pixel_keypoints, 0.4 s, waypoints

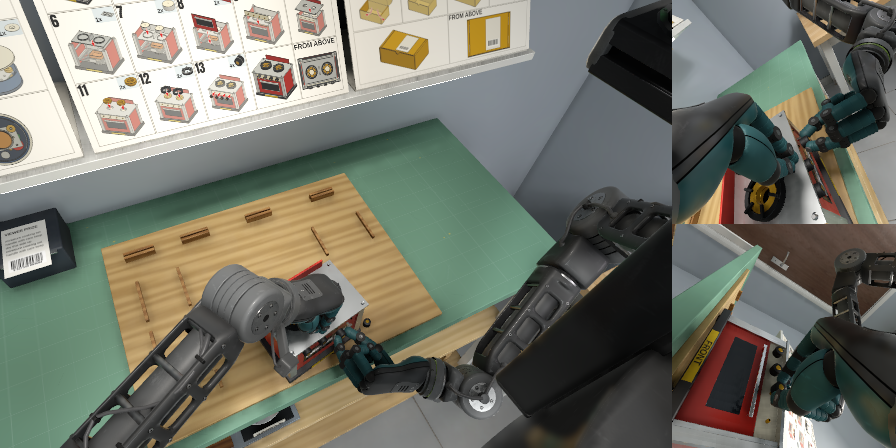R 15 192 727, -66 -63 41, -71 35 -61, 3, tips 14 33 125, 16 58 126, 7 44 67, -10 41 59. L -28 164 705, -5 58 81, -77 49 -40, 0, tips 15 -42 123, 23 -49 125, 7 -49 125, -10 -42 58. Base. Camera 798, 9 -61 -79

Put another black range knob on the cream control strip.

R558750505510662502503670506t502508498i501493498m500500500r500499500 L483607518478660515486650515t500495499i500501499m499502498r500500500 B500500500
